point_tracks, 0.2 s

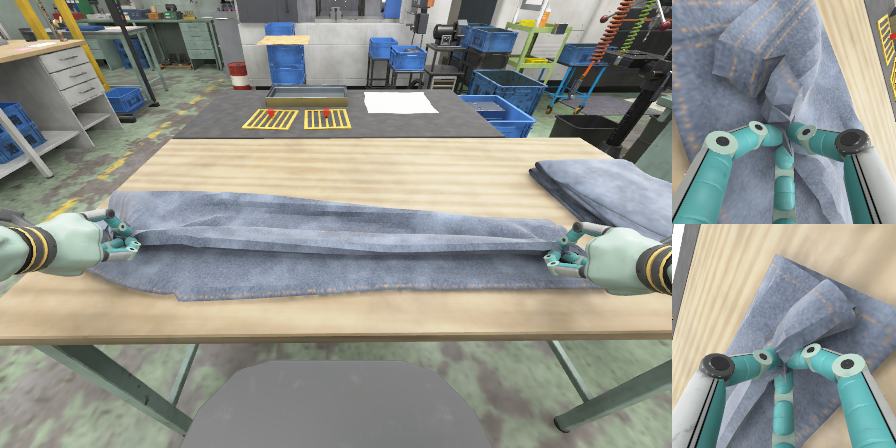R 404 50 480, 3 -3 100, -2 100 3, 4, tips 0 -10 144, 8 5 142, -9 5 143. L -398 28 504, 0 -3 100, -1 -100 -3, 3, tips 0 11 144, 7 -5 143, -8 -4 143. Base. Head 0 41. Camera 400, 0 -75 -66
0: (632.6, 262.8, 0.360)
1: (560.6, 244.3, 0.479)
2: (560.0, 257.5, 0.480)
3: (0.000, -0.010, 0.144)
4: (0.008, 0.005, 0.142)
5: (-0.009, 0.005, 0.143)
10: (57.8, 245.1, 0.384)
11: (123.7, 231.9, 0.504)
12: (124.0, 244.2, 0.505)
13: (0.000, 0.011, 0.144)
14: (0.007, -0.005, 0.143)
15: (-0.008, -0.004, 0.143)
base: (0.000, 0.000, 0.000)
head: (0.001, 0.720)

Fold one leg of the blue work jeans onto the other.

0: (632.0, 263.9, 0.361)
1: (560.5, 244.7, 0.480)
2: (559.7, 259.2, 0.481)
3: (0.000, 0.004, 0.135)
4: (-0.008, -0.004, 0.130)
5: (0.008, -0.005, 0.130)
10: (56.4, 247.4, 0.382)
11: (122.7, 232.6, 0.502)
12: (123.1, 247.3, 0.503)
13: (0.000, -0.003, 0.135)
14: (-0.010, 0.005, 0.129)
15: (0.010, 0.006, 0.130)
